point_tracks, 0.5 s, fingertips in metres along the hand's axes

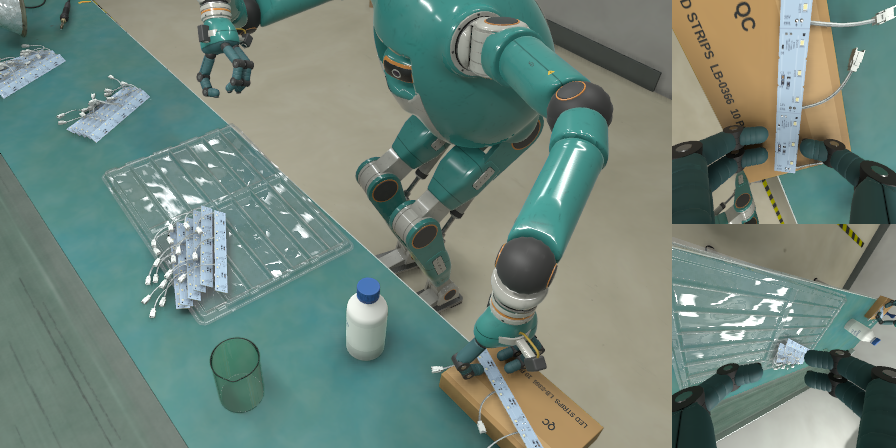R -220 -256 1253, 11 99 4, 77 -5 -64, 39, tips 0 -29 129, 12 27 131, -12 27 131. L 234 219 952, -1 71 70, -95 20 -23, 30, tips 0 24 129, 12 -23 131, -12 -23 130. Camera 861, 0 -71 -70
0: (217.5, 33.7, 1.247)
1: (214.7, 97.1, 1.272)
2: (234.2, 91.6, 1.234)
3 thumb: (0.000, -0.029, 0.129)
4 index: (0.012, 0.027, 0.131)
5 middle: (-0.012, 0.027, 0.131)
10: (506.2, 319.8, 0.868)
11: (475.3, 372.3, 0.946)
12: (504.8, 363.9, 0.957)
13 thumb: (0.000, 0.024, 0.129)
14 index: (0.012, -0.023, 0.131)
15 middle: (-0.012, -0.023, 0.130)

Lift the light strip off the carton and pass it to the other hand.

0: (217.5, 33.7, 1.247)
1: (214.7, 97.1, 1.272)
2: (234.2, 91.7, 1.234)
10: (506.3, 320.1, 0.868)
11: (477.8, 371.8, 0.947)
12: (502.4, 364.8, 0.956)
13 thumb: (0.000, 0.021, 0.128)
14 index: (0.012, -0.020, 0.130)
15 middle: (-0.012, -0.020, 0.130)
